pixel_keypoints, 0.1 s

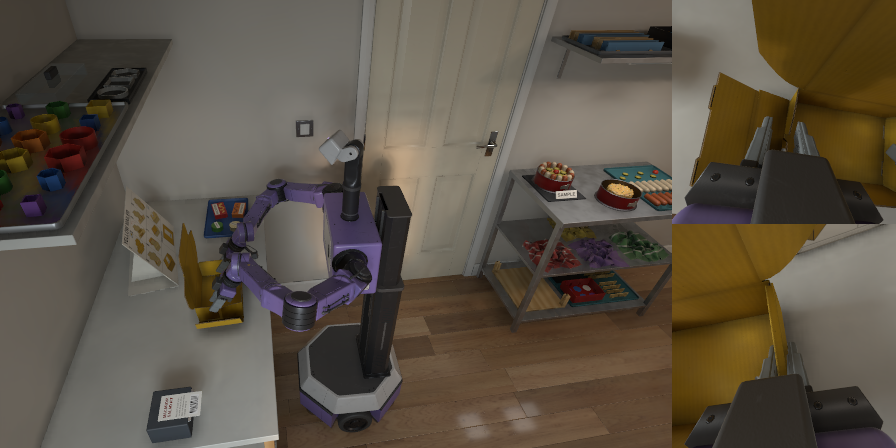R -475 180 1726, -58 71 40, -21 -60 77, 13. L -428 282 1486, -55 71 43, -20 -62 76, 33. Base. Camera 2019, 4 -80 -60

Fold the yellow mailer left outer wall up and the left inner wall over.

R398535502384567505384563499 L392597439382616456382640453 B500500500
